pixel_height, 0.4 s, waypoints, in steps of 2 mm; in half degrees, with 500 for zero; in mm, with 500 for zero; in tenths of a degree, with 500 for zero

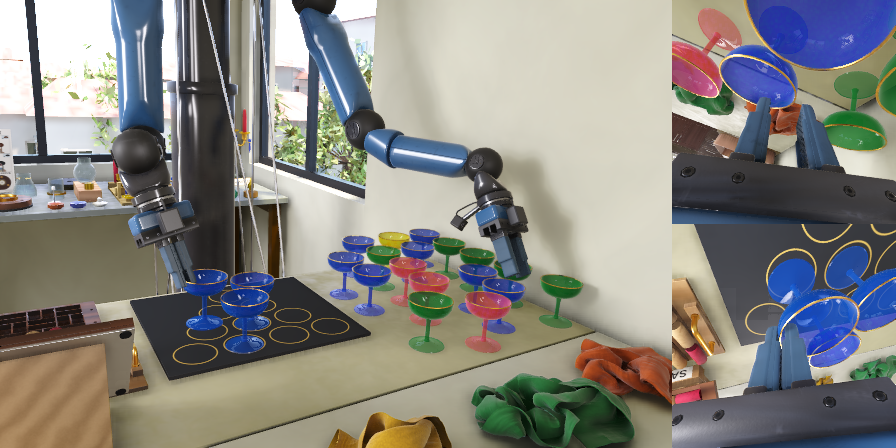R -237 309 829, 38 91 -19, 76 -19 62, 6. L 357 309 956, 22 80 -55, 79 19 59, 28. Base. Camera 1070, 1 24 97, 100 -4 0

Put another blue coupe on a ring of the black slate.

R185288372500500500522 L514281369500500500472 B500500500
